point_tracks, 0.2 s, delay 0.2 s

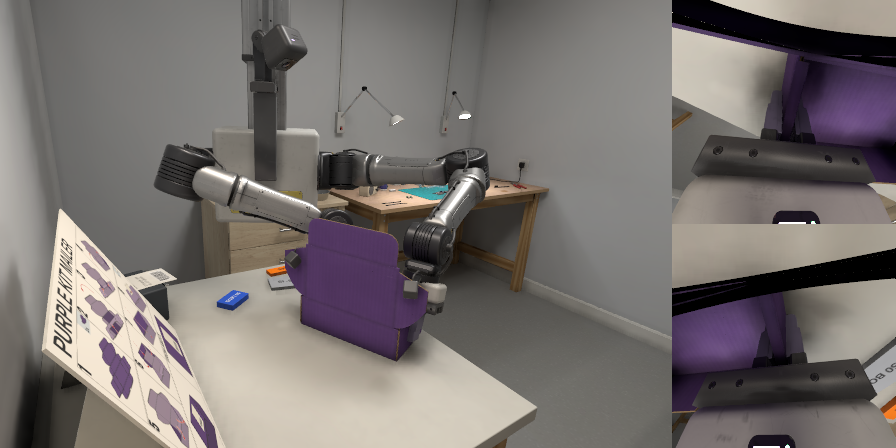R -39 173 856, -20 98 4, -84 -19 51, 9. L 138 206 747, -20 98 2, -84 -18 51, 9. Base. Camera 437, 4 -96 -29
0: (328.2, 248.5, 0.851)
1: (322.7, 304.3, 0.848)
2: (311.8, 300.3, 0.863)
10: (420.8, 269.7, 0.745)
11: (400.5, 328.9, 0.755)
12: (414.9, 333.9, 0.740)
base: (0.000, 0.000, 0.000)

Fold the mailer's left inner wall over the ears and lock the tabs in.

0: (327.9, 251.1, 0.854)
1: (321.4, 306.6, 0.851)
2: (311.4, 302.9, 0.864)
10: (419.5, 280.5, 0.755)
11: (400.2, 339.1, 0.764)
12: (413.2, 343.7, 0.750)
